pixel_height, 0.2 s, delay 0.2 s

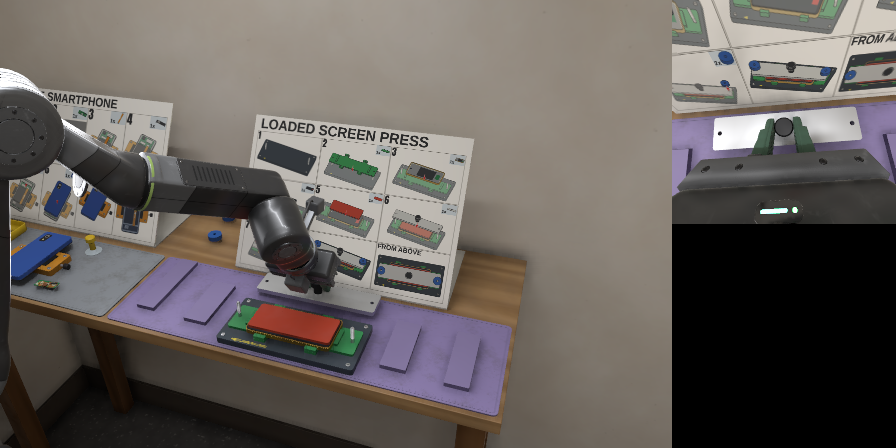R -50 640 843, 19 82 53, 94 0 -35, 25. Base. Camera 677, -1 52 85, 100 3 0

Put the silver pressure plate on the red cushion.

R308267090500500500475 B500500500
